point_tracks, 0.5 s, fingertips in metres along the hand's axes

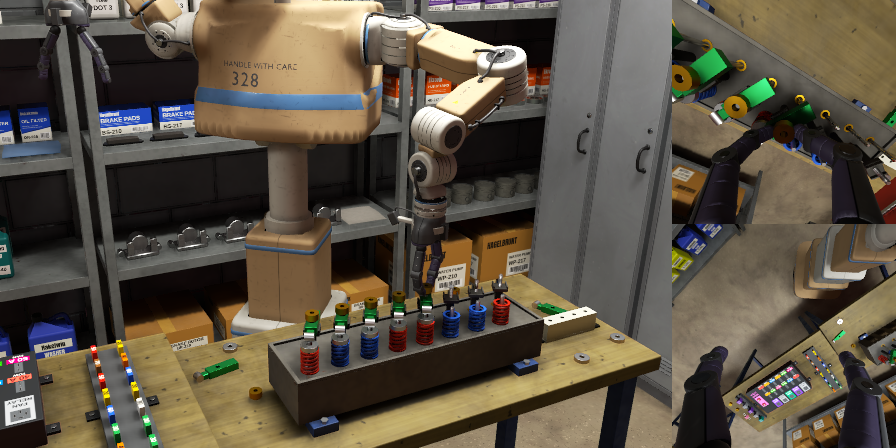R -540 -308 1427, 0 93 36, 97 9 -23, 126, tips 0 -74 146, 0 74 147. L 174 118 1335, 0 94 35, 53 -30 79, 19, tips 0 18 146, 0 -17 147. Base. Camera 1582, 0 -93 -35
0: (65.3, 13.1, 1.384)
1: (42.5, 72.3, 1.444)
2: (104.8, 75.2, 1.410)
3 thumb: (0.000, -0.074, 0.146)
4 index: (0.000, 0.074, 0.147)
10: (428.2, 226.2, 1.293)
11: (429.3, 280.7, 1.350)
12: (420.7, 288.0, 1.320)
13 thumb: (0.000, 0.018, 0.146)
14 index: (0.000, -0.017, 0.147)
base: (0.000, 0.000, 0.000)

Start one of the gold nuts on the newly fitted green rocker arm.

0: (65.4, 13.1, 1.384)
1: (42.6, 72.4, 1.444)
2: (104.9, 75.3, 1.410)
10: (428.5, 226.5, 1.292)
11: (431.2, 284.8, 1.334)
12: (418.9, 284.1, 1.336)
13 thumb: (0.000, 0.002, 0.140)
14 index: (0.000, 0.007, 0.136)
